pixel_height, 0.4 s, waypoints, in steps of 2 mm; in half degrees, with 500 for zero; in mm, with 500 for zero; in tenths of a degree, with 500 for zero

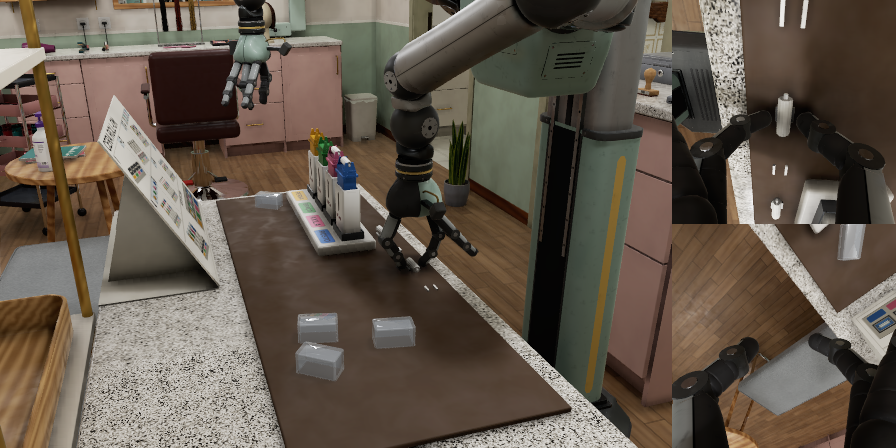R -191 250 1434, 0 100 0, -35 -1 -94, 45, tips 0 -32 145, 23 99 132, 0 30 147, -23 103 129. L 120 445 959, 1 100 0, -97 1 -26, 22, tips 0 21 145, 23 -101 131, 0 -19 146, -23 -101 131. Base. Camera 1231, -1 37 93, 100 3 0

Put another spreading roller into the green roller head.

R256099490500500500501t500500500i500505496m500500500r500500500 L412258393500500500488t500493500i500498498m500507500r500498498 B500500500
